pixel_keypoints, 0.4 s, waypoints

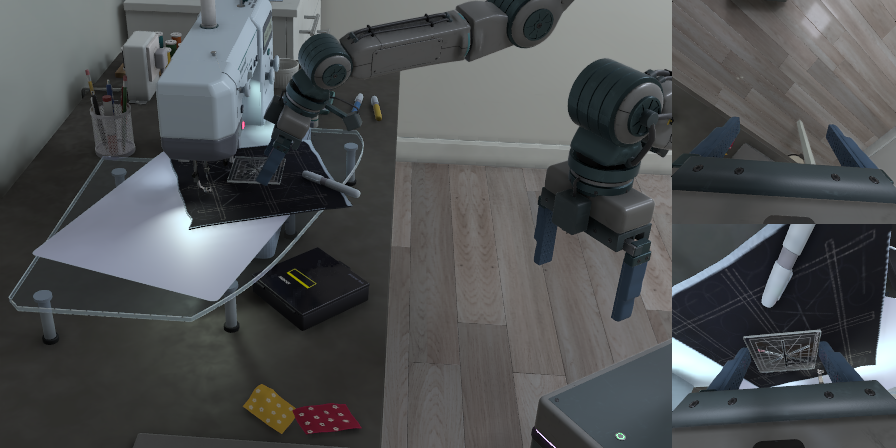R -114 -102 1510, -47 73 49, -7 52 -85, 87. L 267 60 973, -1 85 52, 51 45 -73, 110. Camera 821, 2 -85 -52

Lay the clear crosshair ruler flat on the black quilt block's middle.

R458339503430405498424441509 L761436500787626500703538500
